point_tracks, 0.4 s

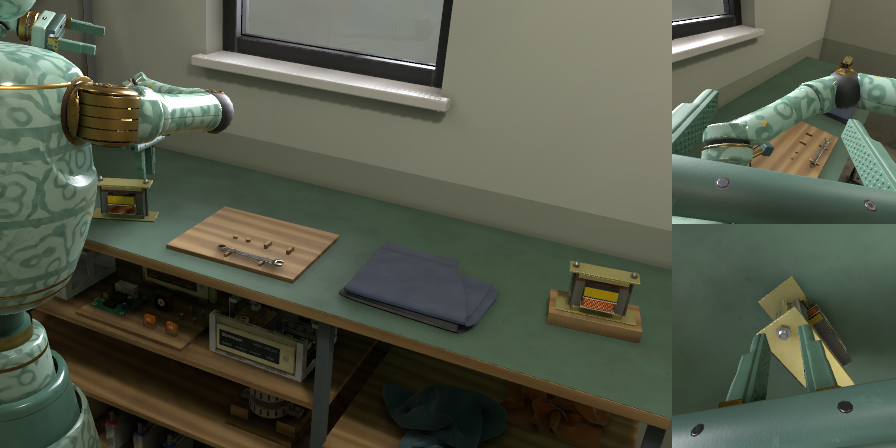R -483 -133 1858, -5 90 42, -39 37 -84, 26. L -537 -409 1627, 96 17 22, 10 55 -83, 110. Base. Camera 815, 7 -91 -42
0: (142.0, 125.3, 1.807)
1: (150.3, 167.9, 1.878)
2: (139.2, 173.6, 1.839)
10: (36.6, 26.6, 1.600)
11: (88.0, 49.2, 1.573)
12: (98.3, 29.2, 1.681)
base: (0.000, 0.000, 0.000)

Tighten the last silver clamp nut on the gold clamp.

0: (137.5, 116.7, 1.750)
1: (148.6, 154.7, 1.847)
2: (135.9, 168.9, 1.779)
10: (36.5, 26.7, 1.600)
11: (87.9, 49.3, 1.573)
12: (98.2, 29.2, 1.680)
